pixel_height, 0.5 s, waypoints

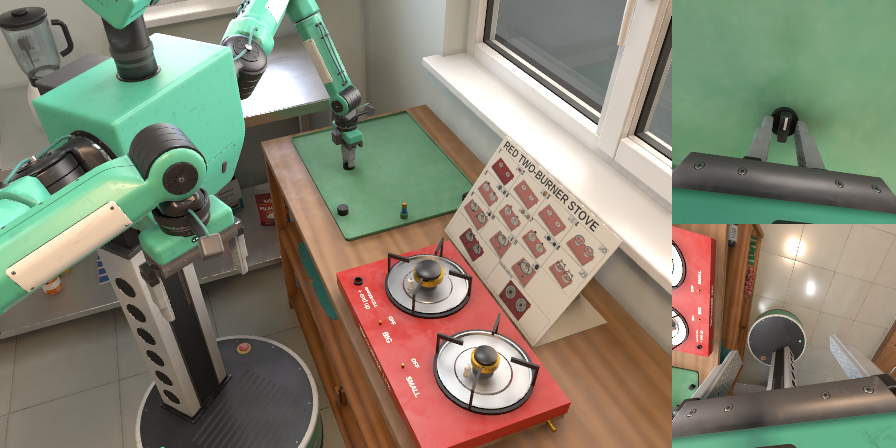R -214 573 551, 0 100 1, -73 0 -69, 110. L -20 1025 1506, 0 100 0, 45 0 -89, 28. Base. Camera 1055, -4 65 76, 100 6 0

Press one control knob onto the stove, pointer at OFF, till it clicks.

R204286483 L348159030500500500472 B500500500
